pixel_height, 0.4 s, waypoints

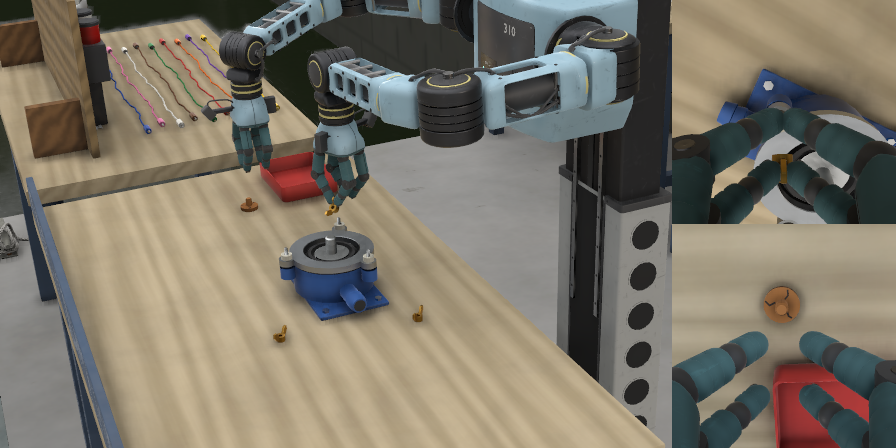R -212 807 2034, 0 100 0, -33 0 94, 17, tips 19 -17 131, 19 17 131, -19 17 131, -19 -17 131. L -38 769 1759, 0 100 0, 72 0 -70, 0, tips 19 6 130, 19 -7 130, -19 -8 131, -19 8 131. Base. Camera 907, -3 42 90, 100 6 0

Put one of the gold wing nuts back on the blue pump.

R253159100500498500501t500500500i500500500m500500500r500499500 L352183138500419500500t500499499i500503498m500505498r500496498 B500500500
